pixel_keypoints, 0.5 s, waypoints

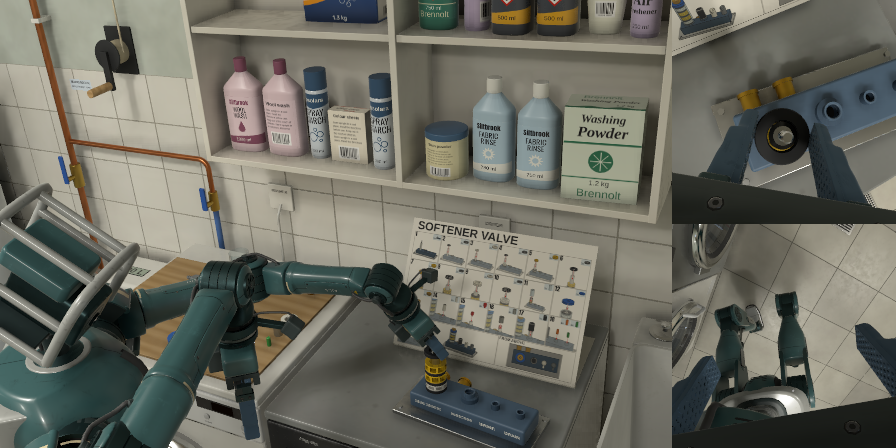R -131 267 1156, 9 89 45, 20 43 -88, 110. L 199 245 1562, 53 65 55, 40 38 -84, 42. Base. Camera 1092, -9 -89 -45

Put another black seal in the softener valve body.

R400667500 L570643506607708502589679509 B500500500
